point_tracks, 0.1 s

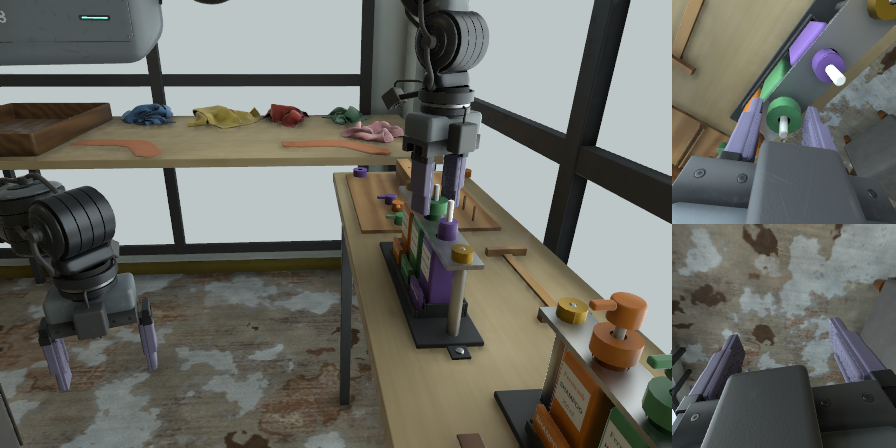R -300 188 596, -1 92 40, -93 14 -34, 94. L 140 -33 636, 0 92 40, -85 21 -49, 45. Base. Camera 1163, 1 -92 -40
0: (89.0, 287.4, 0.548)
1: (154.2, 355.1, 0.615)
2: (59.1, 376.5, 0.577)
10: (443.2, 113.4, 0.588)
11: (417.1, 203.9, 0.620)
12: (451.2, 195.5, 0.652)
base: (0.000, 0.000, 0.000)

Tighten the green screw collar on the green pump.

0: (88.6, 287.3, 0.548)
1: (153.8, 355.0, 0.615)
2: (58.7, 376.4, 0.576)
10: (443.0, 113.5, 0.588)
11: (421.6, 202.9, 0.624)
12: (446.9, 196.6, 0.648)
